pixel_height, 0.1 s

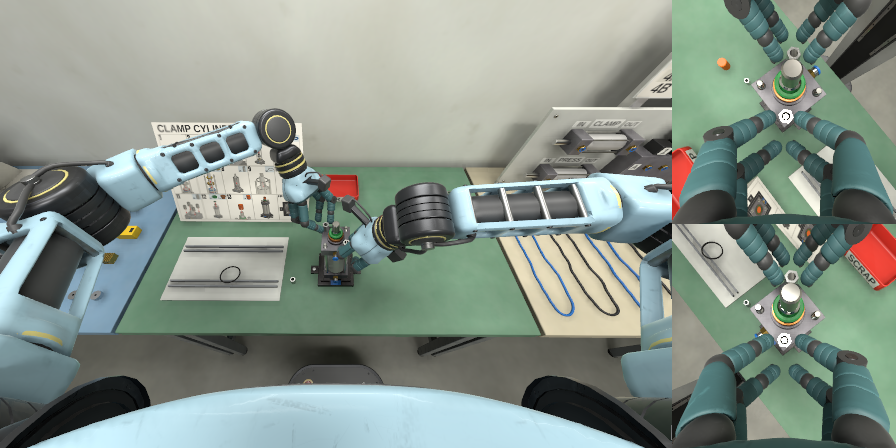R 38 435 243, -34 90 28, 63 0 78, 21, tips 19 -18 131, 19 19 131, -19 13 129, -19 -12 129. L -38 435 318, 34 89 -29, -63 -1 -78, 17, tips 18 18 130, 19 -16 130, -19 -10 129, -19 10 129. Base. Head 0 54. Camera 622, 0 81 58, 100 0 0

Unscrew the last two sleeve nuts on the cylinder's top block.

R348250189502565501499t500501500i500498500m500503502r500497502 L323219187499565499501t500499500i500501500m500497501r500503501 B500500500
